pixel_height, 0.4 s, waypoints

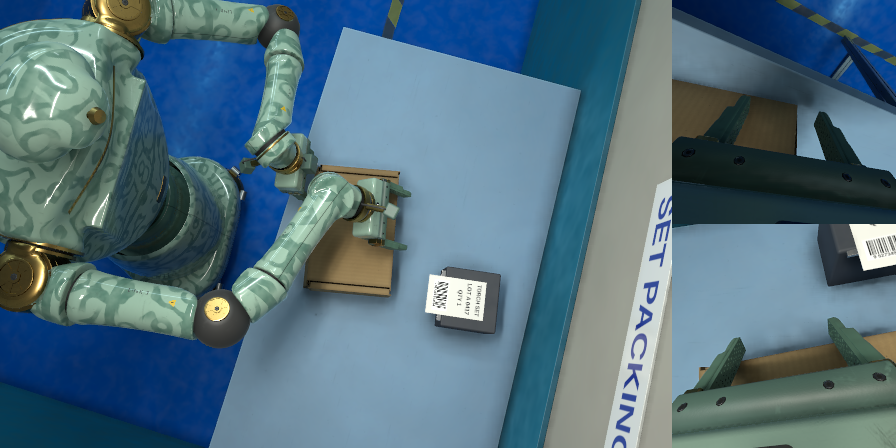R 122 1163 228, 69 72 -8, -10 -1 -100, 100. L -70 1206 328, 29 96 -6, 12 3 99, 78. Base. Camera 1241, -1 98 19, 100 1 0

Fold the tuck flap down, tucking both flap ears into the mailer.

R400219076500500501500 L317178033501498499500 B500500500
